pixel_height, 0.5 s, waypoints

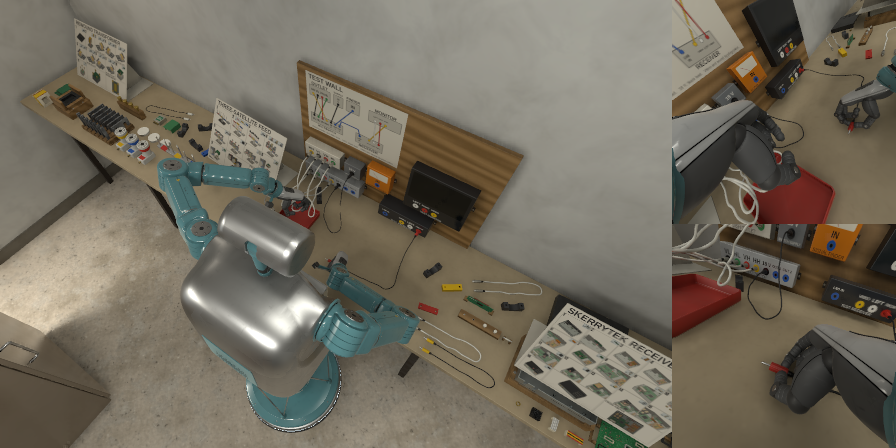R -9 1412 709, -37 89 26, 58 0 82, 0, tips 18 35 106, 19 56 107, 7 43 66. L -140 1235 834, 11 97 -23, -91 0 -41, 10, tips 17 -29 106, 17 -66 108, 7 -44 74. Base. Camera 1418, 0 84 54, 100 -1 0

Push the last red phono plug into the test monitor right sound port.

R350253065490539510500t501508496i501492496m500501497 L297213183500500500501t500501499i500501500m500500500 B500499500
